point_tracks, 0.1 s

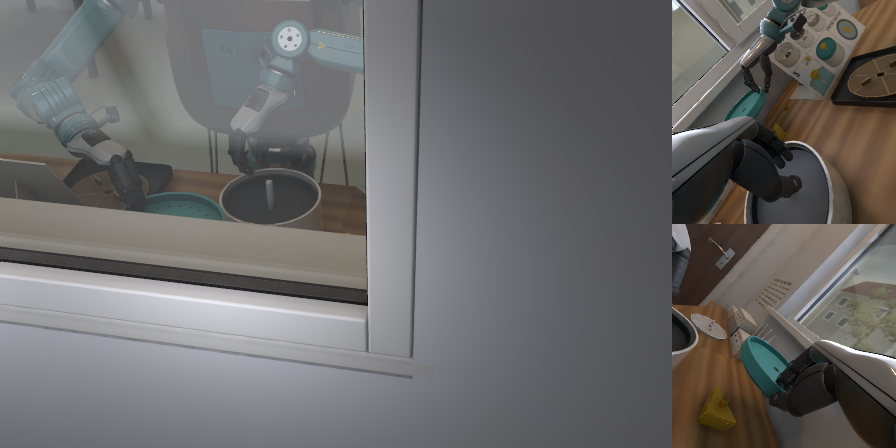R -326 -32 1408, 35 91 20, 56 -3 -83, 2, tips 15 38 125, 21 54 126, 4 56 125. L -149 -113 1561, 1 81 59, 61 -47 63, 23, tips 15 -28 124, 21 -66 125, 4 -66 126. Camera 960, -3 -81 -59
0: (102.6, 133.5, 1.384)
1: (130.4, 203.5, 1.417)
2: (135.4, 202.8, 1.399)
3: (0.015, 0.038, 0.125)
4: (0.021, 0.054, 0.126)
5: (0.004, 0.056, 0.125)
10: (247.0, 99.9, 1.490)
11: (259.5, 154.7, 1.574)
12: (243.3, 164.9, 1.547)
13: (0.015, -0.028, 0.124)
14: (0.021, -0.066, 0.125)
15: (0.004, -0.066, 0.126)

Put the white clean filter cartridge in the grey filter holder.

0: (102.5, 133.2, 1.384)
1: (130.6, 203.1, 1.416)
2: (135.1, 202.5, 1.399)
3: (0.017, 0.049, 0.121)
4: (0.020, 0.046, 0.123)
5: (0.004, 0.052, 0.124)
10: (273.3, 99.1, 1.464)
11: (284.9, 154.7, 1.549)
12: (269.9, 165.5, 1.521)
15: (0.004, -0.066, 0.125)
